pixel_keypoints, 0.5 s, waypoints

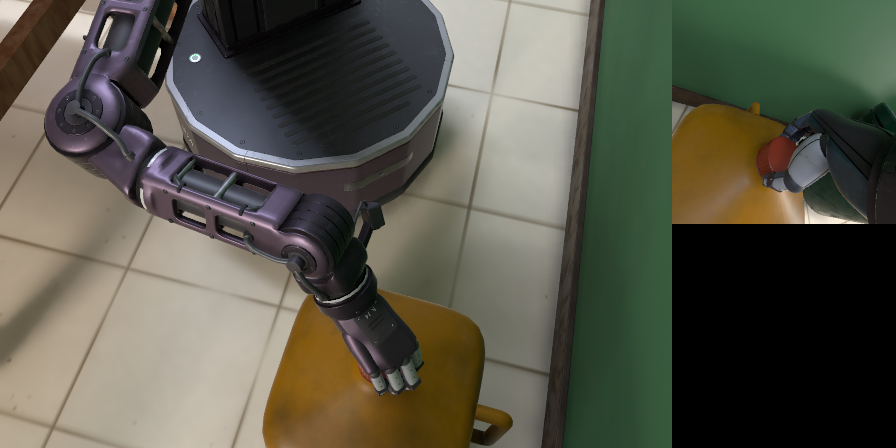R 56 149 743, 0 49 87, 71 62 -34, 45, tips 13 9 105, 18 66 105, 3 68 105, -11 63 102, -23 62 92. Camera 1108, 0 -49 -87

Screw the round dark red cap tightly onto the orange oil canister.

R566639499563664501556726499t502536490i499481496m500488498r501494499l500500500
